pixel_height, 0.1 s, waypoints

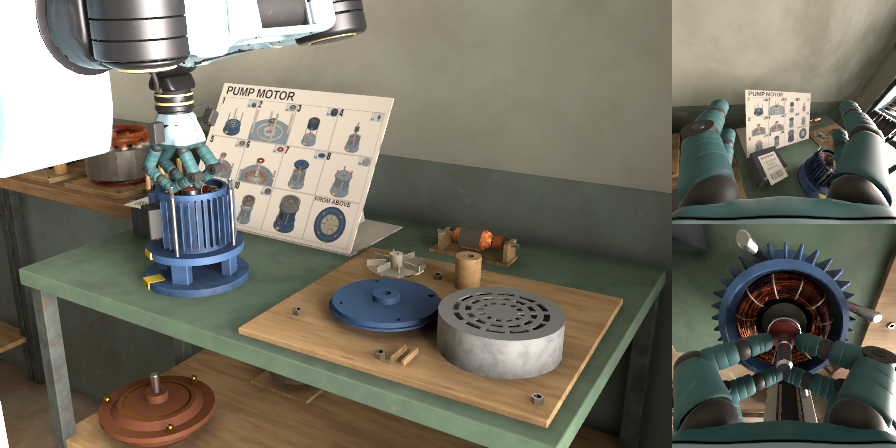R -251 322 1117, 0 100 0, 85 0 -53, 17, tips 19 -17 109, 19 17 109, -19 5 108, -19 -8 108. L -516 68 1337, 93 7 35, 36 -32 -88, 112, tips 19 66 131, 19 -66 131, -19 -66 131, -19 66 131. Base. Camera 472, 0 32 95, 100 1 0

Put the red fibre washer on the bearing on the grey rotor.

R181193150499501500501t500498500i500500500m500502500r500499500 L046023404500500500500 B500500500
